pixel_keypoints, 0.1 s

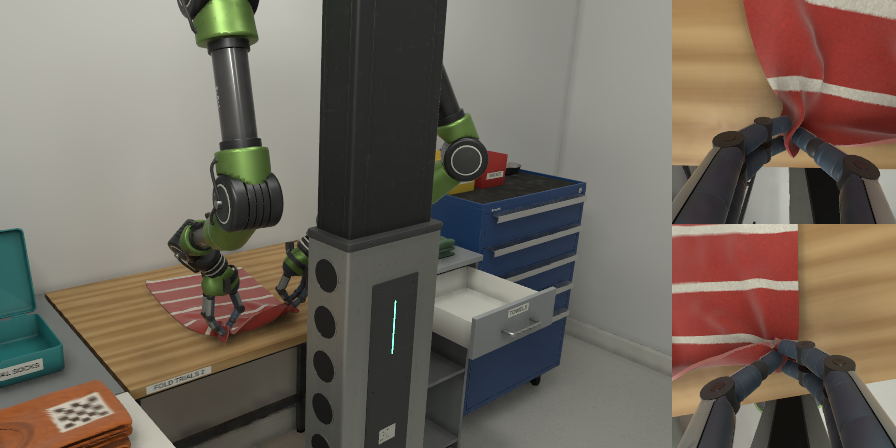R -111 192 1571, -21 84 50, 84 -11 53, 0, tips 0 -10 146, 12 3 147, -12 4 147. L -271 246 1461, -3 97 25, 83 -11 55, 0, tips 0 16 144, 12 -1 145, -12 -2 146. Base. Camera 1497, 3 -96 -28

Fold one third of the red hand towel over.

R461545500450602500457600500t500525486i500482490m500481490 L381566504385637501380639503t500479490i500515492m500518490 B500500500
